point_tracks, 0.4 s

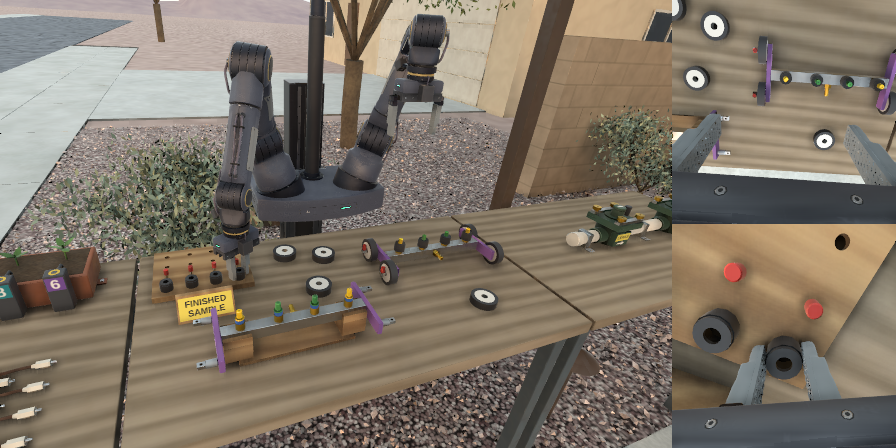R -259 128 1017, -6 88 47, 63 -33 70, 31. L 193 -239 966, -6 88 47, 93 -11 34, 110. Base. Camera 641, 6 -88 -47
0: (235.3, 232.1, 0.960)
1: (230.1, 275.1, 0.999)
2: (245.4, 267.1, 1.035)
10: (418.9, 78.8, 0.909)
11: (432.7, 128.1, 0.988)
12: (388.2, 129.7, 0.944)
base: (0.000, 0.000, 0.000)

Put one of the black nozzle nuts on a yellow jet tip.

0: (237.2, 223.0, 0.943)
1: (236.9, 264.7, 0.993)
2: (242.8, 261.4, 1.007)
